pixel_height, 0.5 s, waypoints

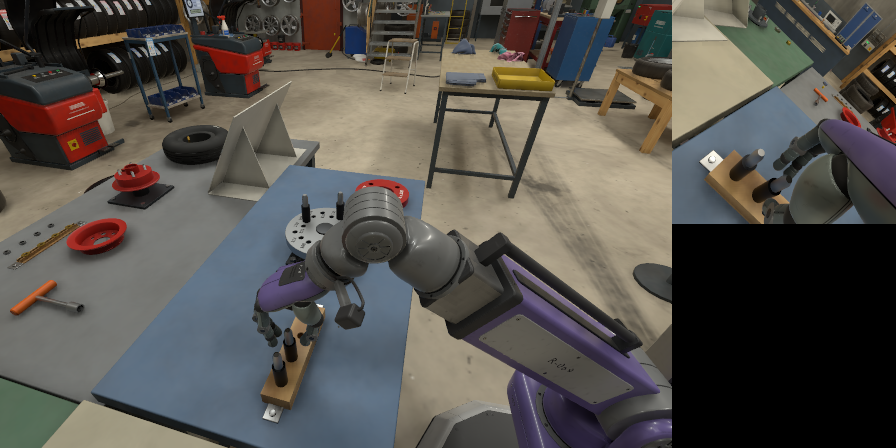R -72 415 295, 0 100 0, -99 0 15, 30, tips 15 24 122, 24 70 123, 7 69 123, -8 31 78, -18 32 70. Camera 492, -1 59 81, 100 1 0

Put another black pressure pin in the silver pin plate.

R289342060500500500482t500509500i500490499m500488499r500500499l500500501
